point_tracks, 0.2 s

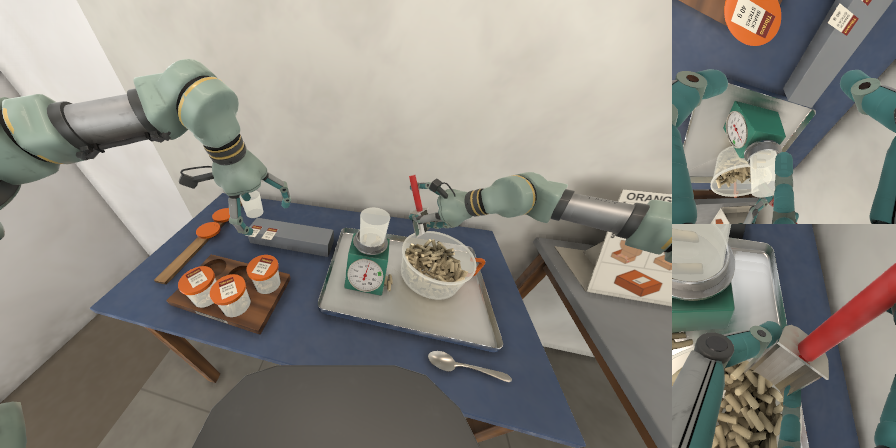R 227 -26 635, -55 13 83, 70 -47 54, 89, tips 0 -11 147, 68 41 144, -54 42 145. L -171 -34 502, 6 57 82, -71 -55 43, 97, tips 0 56 147, 49 -28 147, -49 -28 147. Base. Head 0 40. Camera 1368, 0 -76 -65
0: (457.5, 205.6, 0.536)
1: (405.0, 223.0, 0.606)
2: (424.5, 205.6, 0.664)
3: (0.000, -0.011, 0.147)
4: (0.068, 0.041, 0.144)
5: (-0.054, 0.042, 0.145)
10: (236.1, 166.5, 0.403)
11: (244.7, 195.0, 0.527)
12: (274.2, 222.2, 0.477)
13: (0.000, 0.056, 0.147)
14: (0.049, -0.028, 0.147)
15: (-0.049, -0.028, 0.147)
base: (0.000, 0.000, 0.000)
head: (0.000, 0.699)

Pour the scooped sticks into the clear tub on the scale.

0: (457.6, 206.0, 0.536)
1: (406.4, 221.7, 0.610)
2: (423.0, 206.4, 0.660)
3: (0.000, 0.012, 0.133)
4: (0.066, 0.031, 0.146)
5: (-0.048, 0.021, 0.147)
10: (235.8, 166.5, 0.404)
11: (244.5, 194.9, 0.528)
12: (274.1, 222.4, 0.477)
13: (0.000, 0.057, 0.147)
head: (0.001, 0.699)
